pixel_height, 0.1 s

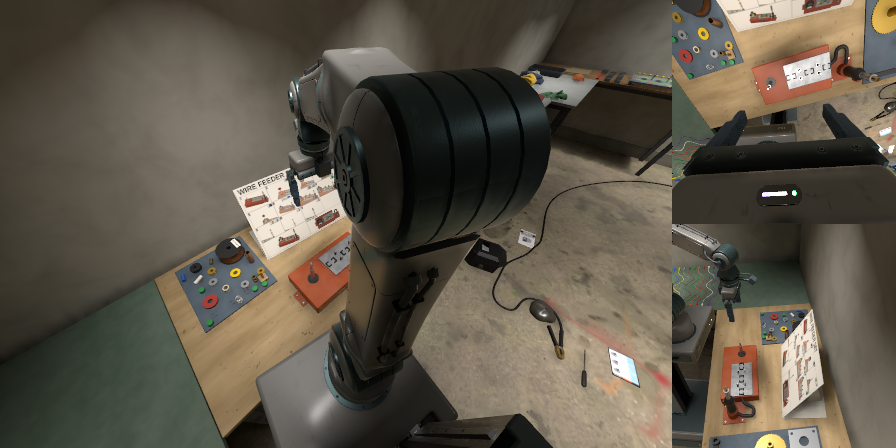R -47 371 456, 0 100 0, 84 0 54, 110. Base. Camera 765, 0 73 68, 100 0 0

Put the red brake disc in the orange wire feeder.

R314194387500500500500
